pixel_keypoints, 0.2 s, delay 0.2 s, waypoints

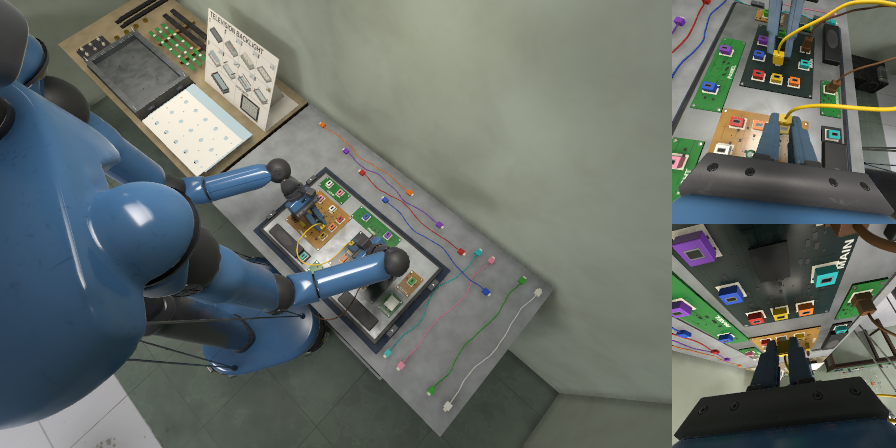R 60 71 1111, -43 -13 89, -70 67 -24, 17. L -53 1 1147, 54 73 42, -70 67 -24, 17. Base. Camera 1155, -6 -39 -92

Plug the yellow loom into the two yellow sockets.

R537547518519532514516538518 L462465516480508517485502513 B500500500
